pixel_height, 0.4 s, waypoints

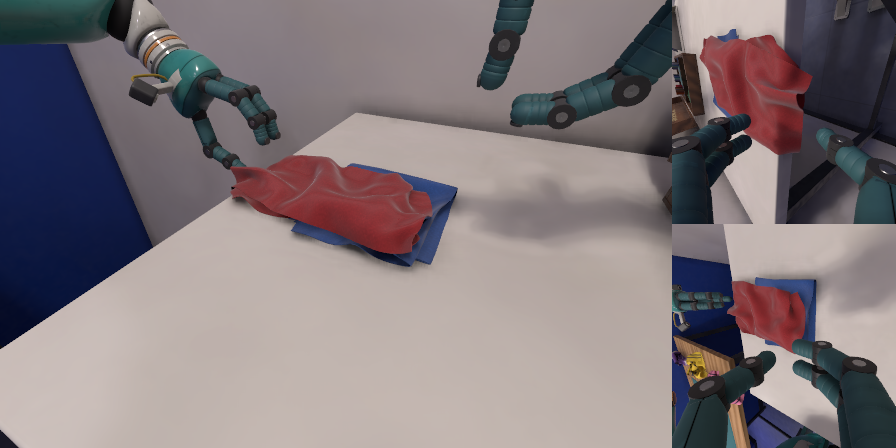R 127 52 241, -51 82 26, 74 57 -36, 15, tips 0 -17 145, 12 16 147, -12 16 146. L -116 173 416, 66 67 -34, -60 75 29, 63, tips 0 41 146, 12 -40 147, -12 -40 147. Base. Head 26 35. Camera 193, 0 58 82, 100 0 0

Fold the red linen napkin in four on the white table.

R516085141t500500500i500499500m500500500 L259162003495500490501t500500500i500500500m500499500 B500500500
